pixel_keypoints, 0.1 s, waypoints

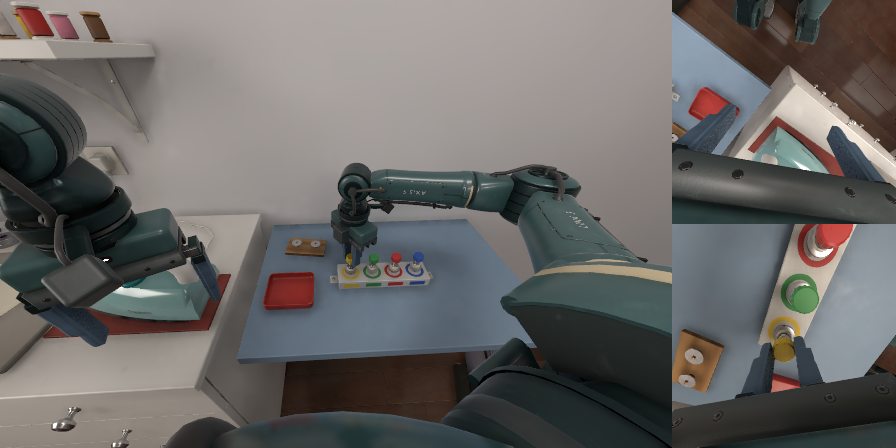R 39 84 565, 0 79 61, 59 49 -65, 25. L -215 104 273, 0 80 61, -88 29 -38, 110. Base. Camera 495, 0 -80 -61

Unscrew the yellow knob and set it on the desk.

R516491500508544488521552514 L261512501 B500500500
